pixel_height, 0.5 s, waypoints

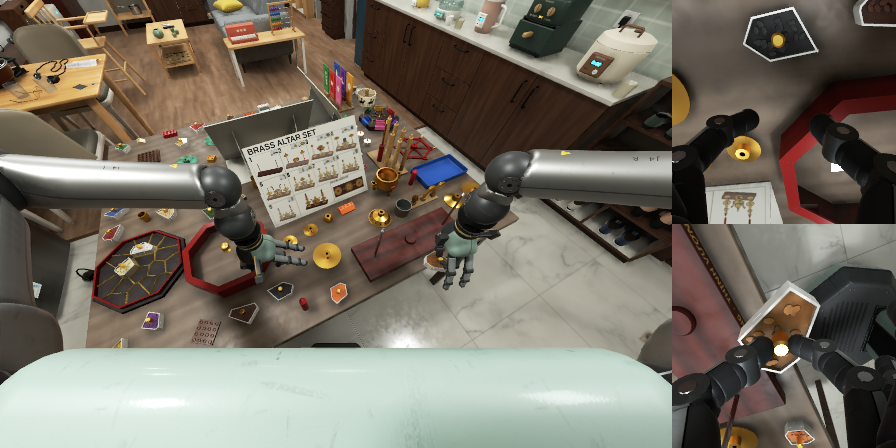R 303 584 277, 1 100 -3, 16 -3 -99, 8, tips 0 -16 144, 23 77 145, 0 10 147, -23 77 145. L -194 600 262, 3 100 2, -97 3 -24, 36, tips 0 28 145, 23 -103 129, 0 -26 146, -23 -102 129. Base. Head 0 56. Camera 725, 0 83 56, 100 0 0

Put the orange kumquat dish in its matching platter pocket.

R442258141500500500492t500510496i500500500m500484493r500500500 L335282105500520500501t500500500i500500500m500500500r500500500 B500500500 E501499
